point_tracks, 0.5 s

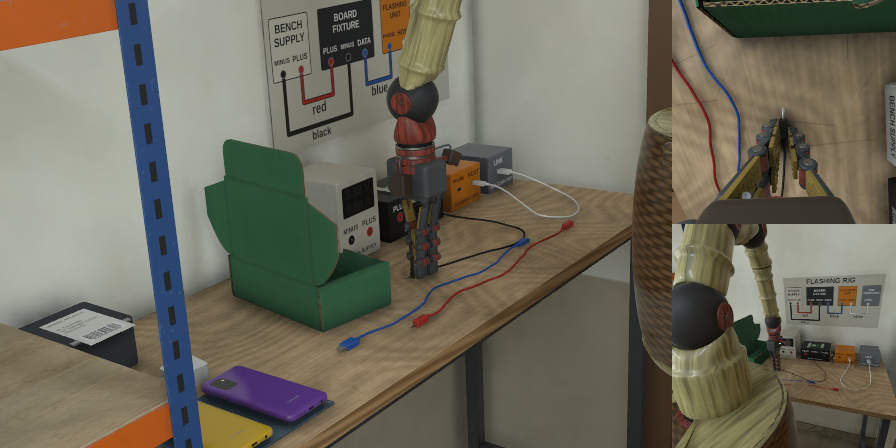R 141 65 1710, 7 95 30, -66 -18 73, 10. Camera 617, -7 -95 -31
0: (416.6, 192.9, 1.674)
1: (426.7, 264.2, 1.699)
2: (413.7, 260.4, 1.721)

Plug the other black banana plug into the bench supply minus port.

0: (414.9, 181.5, 1.669)
1: (421.6, 252.9, 1.697)
2: (415.0, 249.7, 1.714)
